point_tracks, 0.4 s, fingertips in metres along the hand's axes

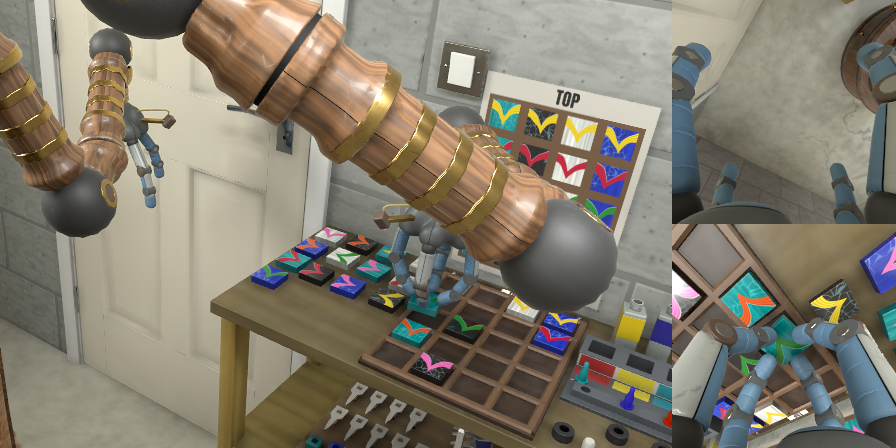R 157 113 1157, -10 89 44, 40 -37 84, 31, tips 0 -25 178, 27 -1 179, 0 26 178, -27 0 179. L -464 -86 1446, -10 89 44, 78 34 -52, 195, tips 0 110 179, 110 0 179, 0 -110 179, -110 0 179. Base. Camera 1461, 10 -89 -44
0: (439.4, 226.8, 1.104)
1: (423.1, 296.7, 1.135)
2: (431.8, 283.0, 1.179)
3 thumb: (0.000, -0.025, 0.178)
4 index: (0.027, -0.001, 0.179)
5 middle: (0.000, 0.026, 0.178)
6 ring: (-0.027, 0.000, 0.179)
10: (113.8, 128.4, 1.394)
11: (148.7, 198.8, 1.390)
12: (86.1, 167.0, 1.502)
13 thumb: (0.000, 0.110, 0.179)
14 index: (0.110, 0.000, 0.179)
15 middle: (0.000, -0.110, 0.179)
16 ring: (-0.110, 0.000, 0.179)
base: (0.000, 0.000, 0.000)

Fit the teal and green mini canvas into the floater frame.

0: (442.6, 237.3, 1.110)
1: (426.6, 303.9, 1.149)
2: (435.1, 294.9, 1.178)
3 thumb: (0.000, -0.018, 0.174)
4 index: (0.014, -0.001, 0.173)
5 middle: (0.000, 0.015, 0.172)
6 ring: (-0.013, 0.000, 0.172)
10: (113.8, 128.3, 1.393)
11: (148.7, 198.7, 1.390)
12: (86.1, 166.9, 1.502)
